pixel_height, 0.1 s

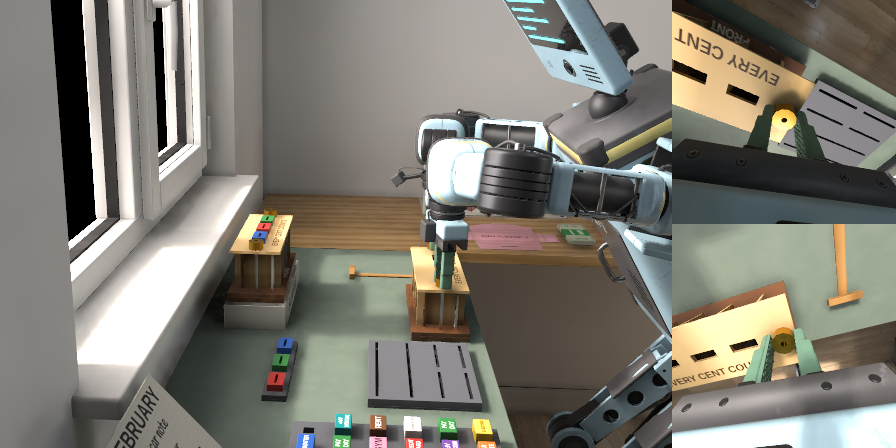R 221 511 1643, 1 100 0, 9 0 100, 27. L 209 512 1415, -1 100 0, 18 0 -98, 27. Base. Camera 634, 1 28 96, 100 -2 0

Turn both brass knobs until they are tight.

R434241123500552501494 L442277123500551500494 B500500500
